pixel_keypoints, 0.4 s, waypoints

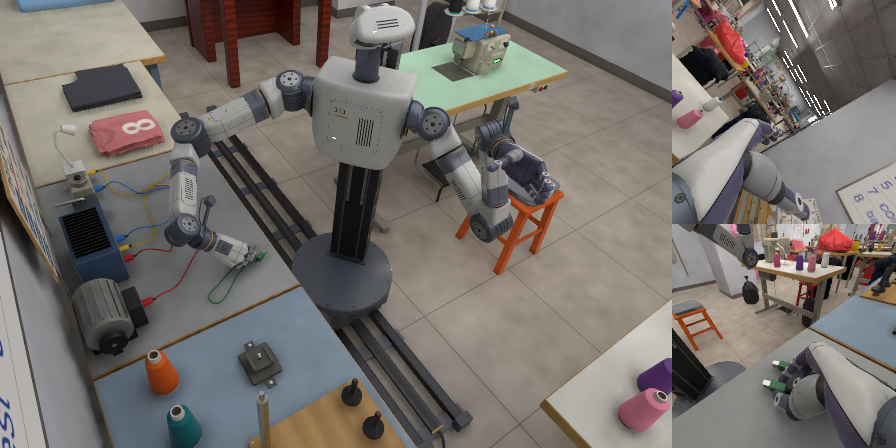R -261 81 1352, 22 19 96, 88 38 -28, 2, tips 16 34 123, 16 59 124, 6 44 71, -10 40 63, -21 39 57. L 385 -95 959, -50 48 -72, -85 -42 31, 96, tips 15 12 123, 21 -106 124, 4 -106 125, -13 -107 122, -28 -104 102. Base. Camera 1851, 8 -70 -71

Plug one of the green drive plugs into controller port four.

R394528497409536496414538498t500510497i501491498m500500495r500500495l501501497 L692399500 B500500500
